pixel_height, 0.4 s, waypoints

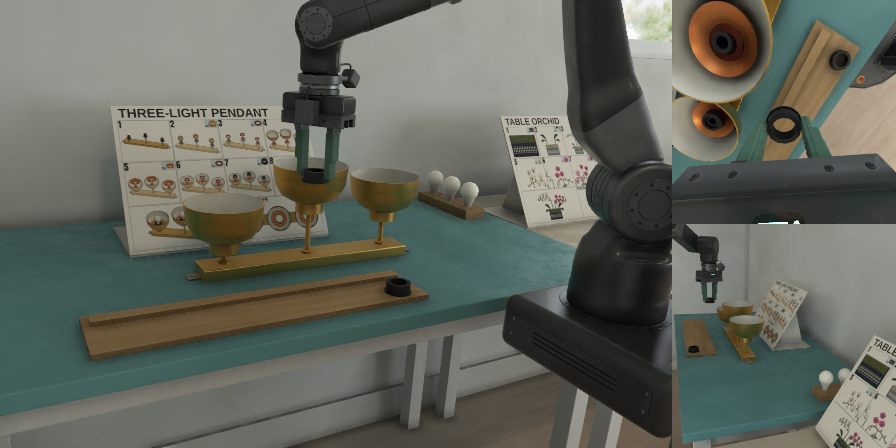R -21 206 981, 0 100 0, 87 0 -50, 41. Base. Camera 416, 2 29 96, 100 -6 0

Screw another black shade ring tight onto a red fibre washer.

R313148233500418500496 B500500500
